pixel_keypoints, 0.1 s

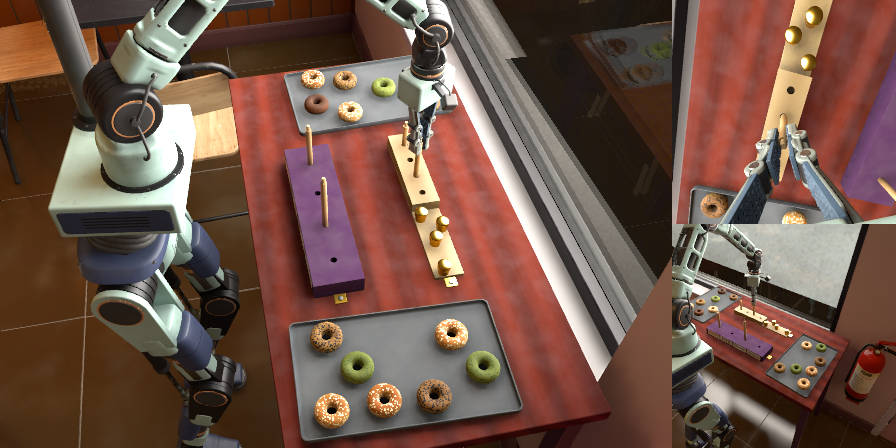R 172 -169 1426, 1 65 76, -75 51 -42, 11. Base. Camera 1113, -1 -64 -76

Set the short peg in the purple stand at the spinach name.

R587284470585353470577359473 B500500500
